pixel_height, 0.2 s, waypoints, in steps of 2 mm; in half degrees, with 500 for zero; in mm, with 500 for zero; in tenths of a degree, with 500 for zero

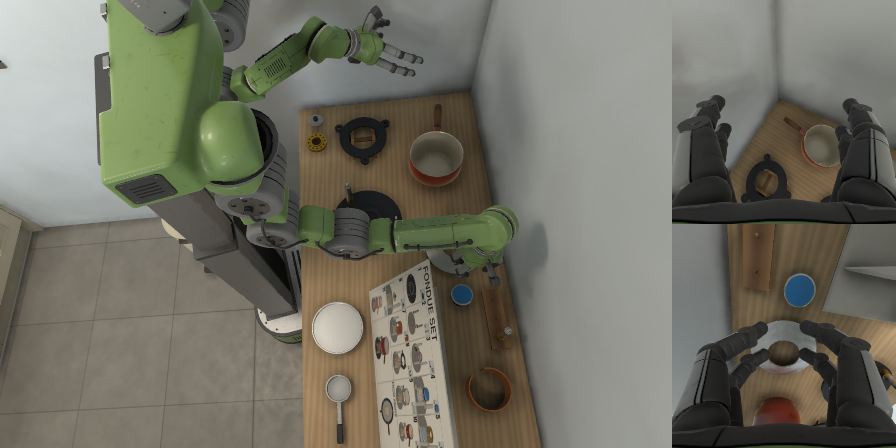R 223 1142 356, -1 100 0, -97 -1 -24, 35, tips 18 -25 147, 18 26 146, -18 26 146, -18 -26 146. L 53 878 844, 71 58 40, 49 0 -87, 126, tips 18 74 147, 18 -74 147, -18 -74 147, -18 74 147. Base. Camera 2040, -11 91 39, 99 11 0

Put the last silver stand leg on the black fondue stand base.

R484285451500486499501t500499499i500500500m500500500r500500500 L397046581500500500500i500500500
